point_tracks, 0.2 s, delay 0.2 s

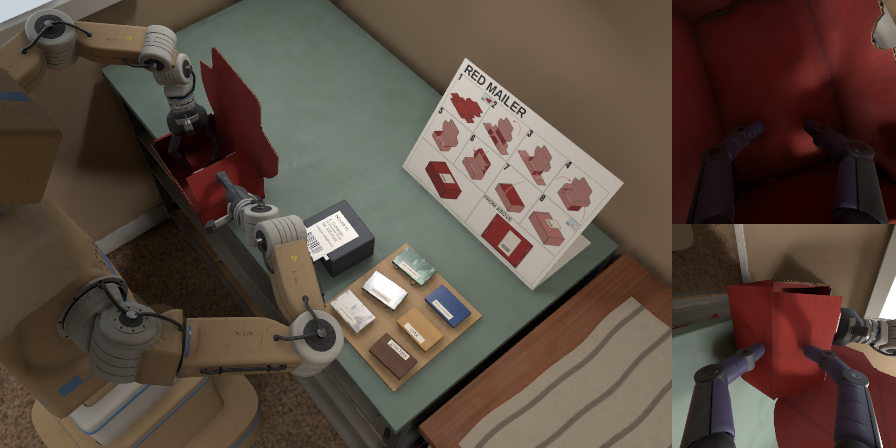R -239 -68 1387, -43 -31 85, -31 -83 -46, 46, tips 0 -31 146, 0 31 146. L -326 -151 1524, 13 78 61, -94 29 -18, 44, tips 0 31 146, 0 -30 146. Base. Camera 1985, 0 -53 -84
0: (242.3, 207.3, 1.285)
1: (231.2, 204.4, 1.402)
2: (219.5, 178.7, 1.372)
3: (0.000, -0.031, 0.146)
4: (0.000, 0.031, 0.146)
10: (185.6, 115.6, 1.451)
11: (186.0, 163.7, 1.519)
12: (212.2, 156.3, 1.530)
13: (0.000, 0.031, 0.146)
14: (0.000, -0.030, 0.146)
base: (0.000, 0.000, 0.000)

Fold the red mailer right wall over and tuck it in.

0: (216.8, 175.6, 1.289)
1: (230.6, 203.3, 1.401)
2: (215.7, 179.0, 1.411)
3: (0.000, -0.031, 0.145)
10: (186.0, 118.5, 1.459)
11: (181.5, 167.3, 1.525)
12: (216.8, 157.6, 1.540)
13: (0.000, 0.037, 0.147)
14: (0.000, -0.047, 0.148)
